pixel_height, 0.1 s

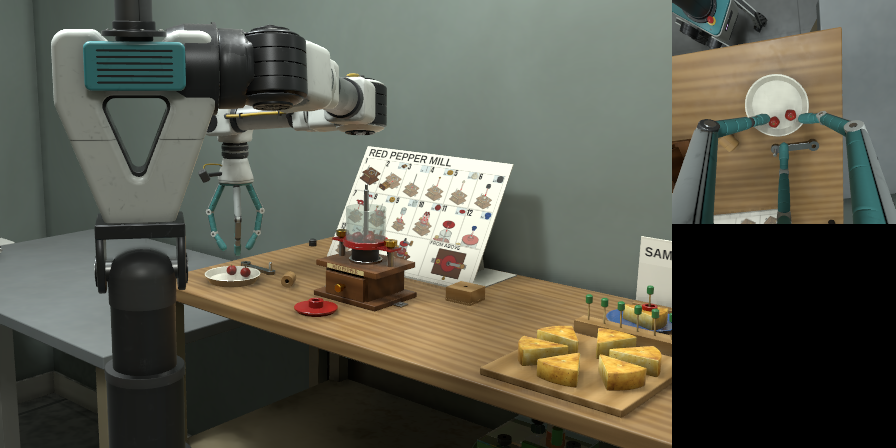R -218 493 1995, 0 100 -1, -16 1 99, 50, tips 0 -31 199, 27 16 200, -27 16 199. Base. Camera 566, 0 21 98, 100 -1 0

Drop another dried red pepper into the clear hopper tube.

R231253054501498501499t500500500i500500500m500500500 B500500500
